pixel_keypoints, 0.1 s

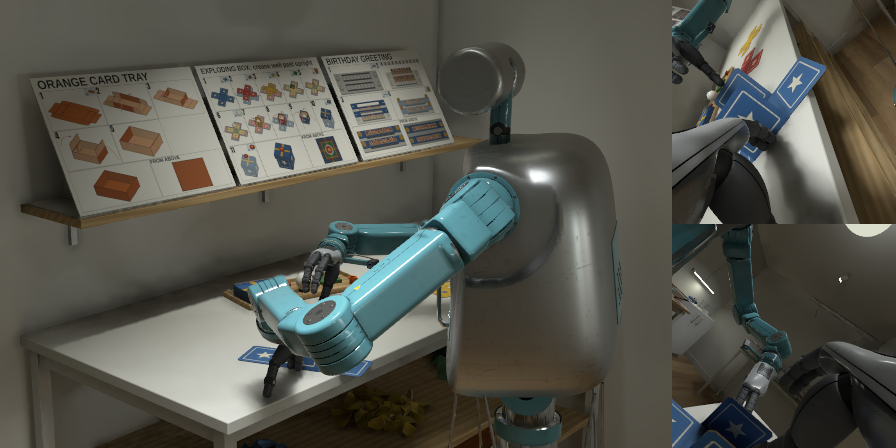R -39 148 2029, -23 85 -48, -21 -52 -83, 68, tips 15 6 124, 21 89 126, 4 90 125. L -103 298 1880, -19 95 26, -31 19 -93, 96, tips 15 28 114, 21 -121 114, 4 -122 115. Base. Camera 740, 1 -97 -24

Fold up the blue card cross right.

R488529485482621489471599490t501500500i500501500m500499500 L457648501433751500455722500t500500500i501499500m502499500
